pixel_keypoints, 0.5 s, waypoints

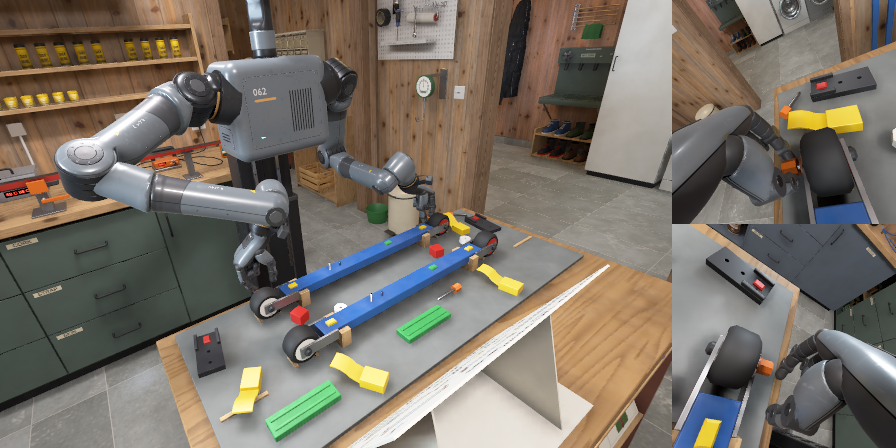R -183 142 891, 28 78 56, -91 40 -11, 18, tips 17 22 124, 26 70 125, 6 44 75, -13 40 66. L 296 -21 1167, 17 93 31, -62 35 -71, 5, tips 17 -31 123, 25 -59 125, 6 -45 63, -14 -43 56. Base. Camera 576, -6 -89 -45

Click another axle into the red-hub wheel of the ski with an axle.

R406530500432580499420587500t499499500i500499500m500500500r500499499 L587436498589491501591488495t503484495i499516493m500500500r500501500 B500500501
